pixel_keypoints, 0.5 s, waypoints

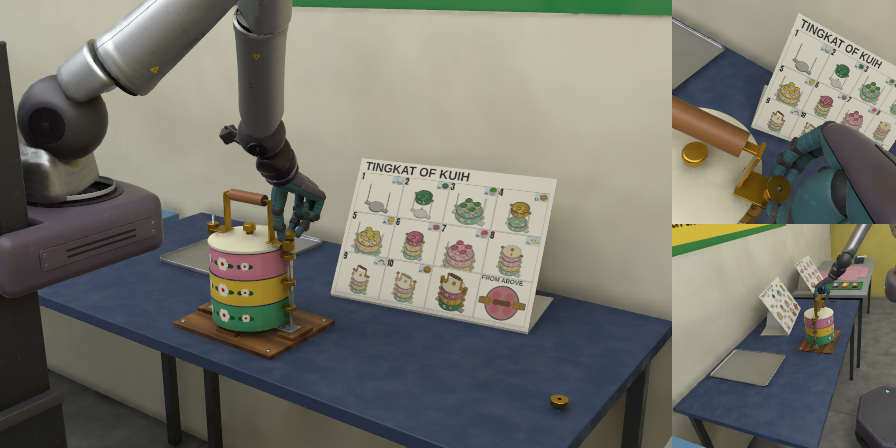R -84 12 1473, -13 91 40, 64 -23 73, 21, tips 12 27 125, 23 62 126, 6 63 125, -10 40 60, -21 40 54. Base. Camera 659, -1 -95 -30

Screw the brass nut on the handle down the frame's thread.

R447416495445507512458509488t505514496i499496499m500498499r500501496l500501498 B500500500
